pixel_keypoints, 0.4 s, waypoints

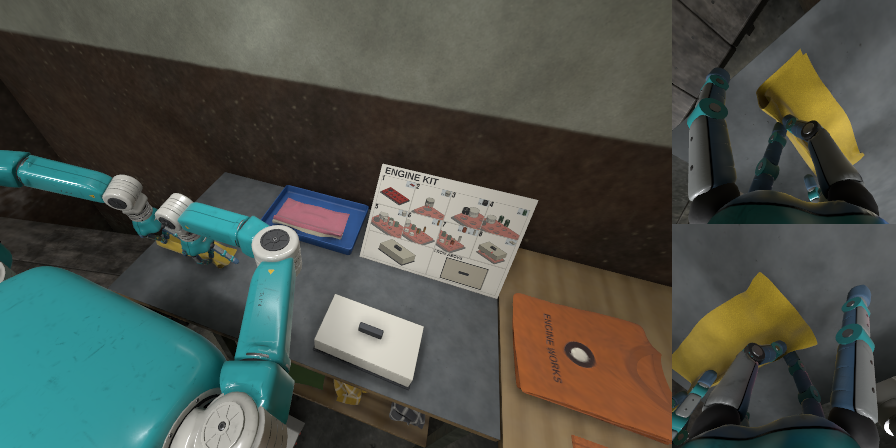R -370 98 892, 3 59 81, -19 80 -58, 0, tips 0 -5 123, 83 0 119, 0 8 125, -78 0 121. L -530 45 938, 3 58 82, 19 -80 56, 0, tips 0 7 126, 75 0 122, 0 -5 127, -76 0 122. Base. Camera 782, 3 -69 -72

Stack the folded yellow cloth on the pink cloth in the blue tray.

R358511494377540496374549497t500513492i502500499m500478485r502500501 L309482495332512497328520497t500482490i500500500m500525486r501500500 B500500500
